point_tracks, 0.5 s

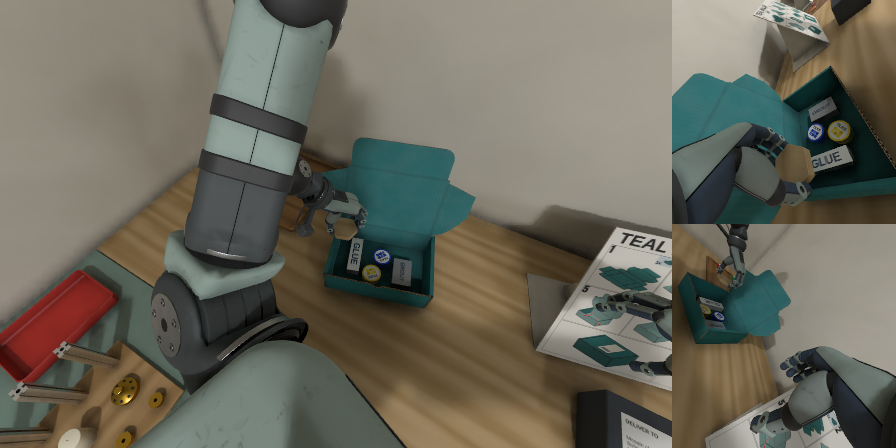R 403 156 385, -5 35 94, -20 -92 33, 66, tips 12 0 105, 18 79 106, 3 78 105, -11 79 103. L 21 8 622, 1 59 81, -96 22 -15, 47, tips 13 -9 104, 18 -69 105, 3 -69 105, -11 -65 102. Base. Head 48 54. Camera 648, 0 -58 -81
0: (746.3, 337.7, 0.273)
1: (639.9, 367.8, 0.371)
2: (606.1, 302.9, 0.399)
3: (0.012, 0.000, 0.105)
4: (0.018, 0.079, 0.106)
5: (0.003, 0.078, 0.105)
6: (-0.011, 0.079, 0.103)
10: (345.4, 190.6, 0.525)
11: (329.7, 229.9, 0.617)
12: (358.2, 223.5, 0.627)
13: (0.013, -0.009, 0.104)
14: (0.018, -0.069, 0.105)
15: (0.003, -0.069, 0.105)
16: (-0.011, -0.065, 0.102)
base: (0.000, 0.000, 0.000)
head: (0.832, 0.951)

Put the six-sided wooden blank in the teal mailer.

0: (747.1, 338.2, 0.272)
1: (640.4, 368.1, 0.370)
2: (606.6, 303.4, 0.399)
3: (0.013, 0.000, 0.105)
10: (402.0, 214.6, 0.514)
11: (380.1, 246.6, 0.613)
12: (403.8, 248.7, 0.609)
13: (0.013, -0.024, 0.103)
14: (0.018, -0.060, 0.104)
15: (0.003, -0.065, 0.104)
16: (-0.011, -0.064, 0.102)
